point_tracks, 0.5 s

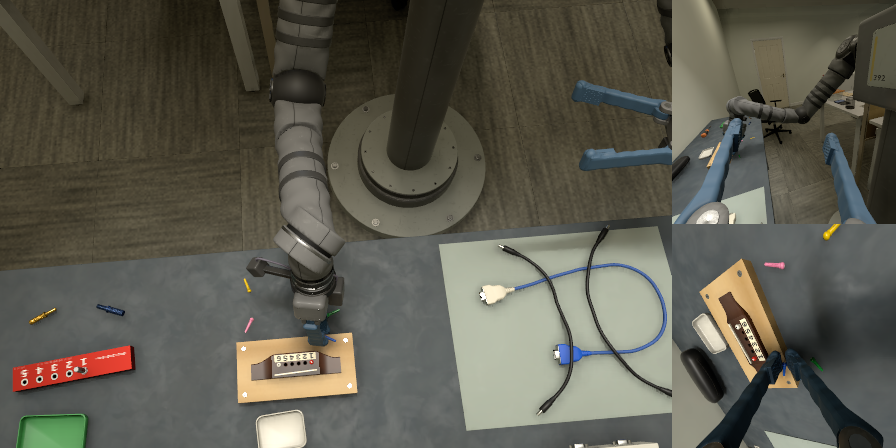R -29 188 966, 3 66 75, 14 -75 65, 6. L 351 -140 791, -98 -12 13, 17 -80 58, 124. Camera 1001, -1 -32 -95
0: (313.9, 292.8, 0.876)
1: (316.7, 339.2, 0.957)
2: (319.1, 326.0, 0.974)
10: (675.6, 131.5, 0.776)
11: (580.6, 89.4, 0.833)
12: (589.7, 160.6, 0.749)

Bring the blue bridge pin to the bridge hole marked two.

0: (314.0, 284.0, 0.860)
1: (314.4, 335.9, 0.935)
2: (314.5, 325.0, 0.951)
10: (675.6, 131.4, 0.776)
11: (580.7, 89.3, 0.833)
12: (589.7, 160.5, 0.749)
